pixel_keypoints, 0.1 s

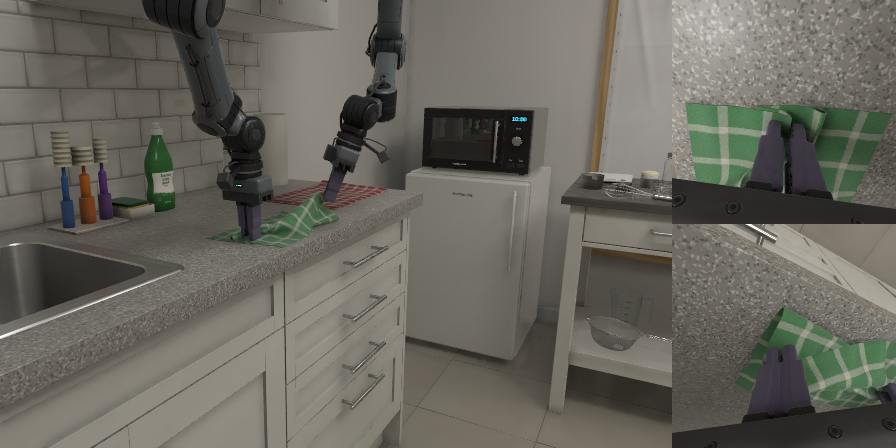R -15 -67 1318, -35 92 18, 12 23 -96, 2. L -178 19 1154, 3 96 29, -87 -12 47, 9. Base. Camera 1220, 1 -97 -24

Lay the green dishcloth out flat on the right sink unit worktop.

R510386500492455497493458502 L410430499407511502423516497 B500500500
